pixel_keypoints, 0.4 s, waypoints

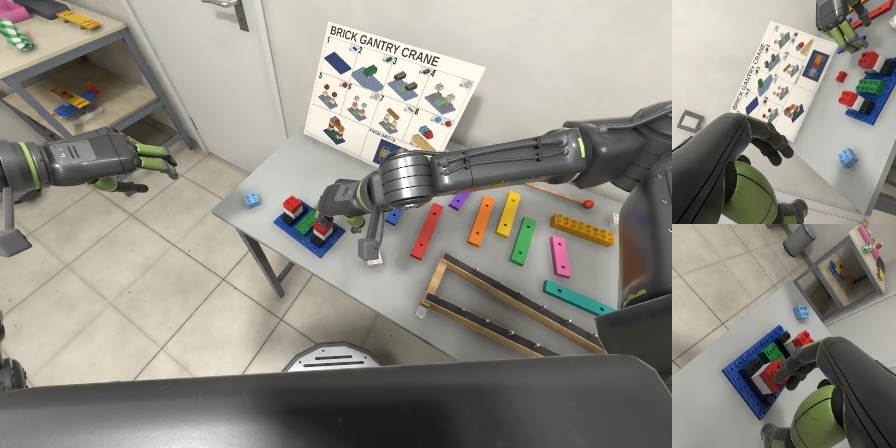R 11 2 550, 9 40 91, -92 -31 23, 43, tips 15 18 124, 23 76 125, 7 76 125, -10 41 65, -21 39 59. L -325 -81 467, 7 9 99, -86 52 1, 44, tips 15 -17 124, 24 -76 125, 6 -77 125, -10 -40 66, -21 -39 59. Base. Head -3 57. Camera 1357, 0 -54 -84

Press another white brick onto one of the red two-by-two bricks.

R529451527541516498509513479t500500500i500500500m500500500r500499501l501500501 L252397502302447501335417501t500499500i500501500r500500500l500500500 B500500500 E501500
